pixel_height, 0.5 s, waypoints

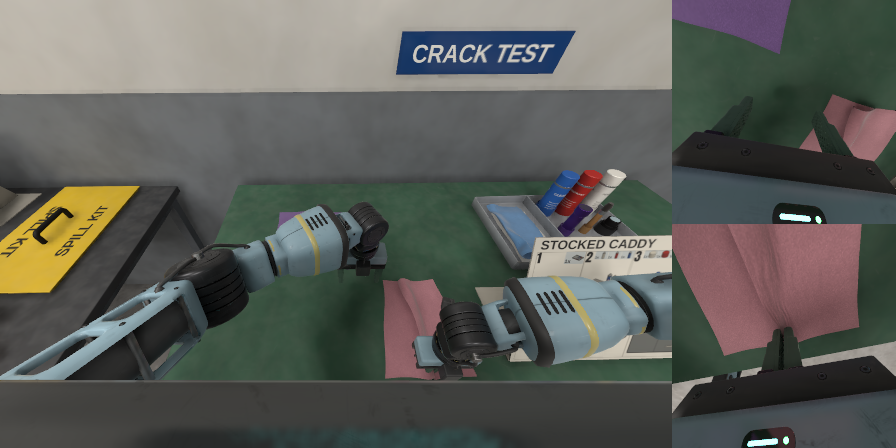R 212 622 165, 0 100 1, 100 0 0, 3. L 61 585 370, -1 100 0, 100 1 1, 84. Base. Head 0 46. Camera 641, 0 72 70, 100 0 0

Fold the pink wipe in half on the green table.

R412364020500500500503 L358277056 B499463499 E500500
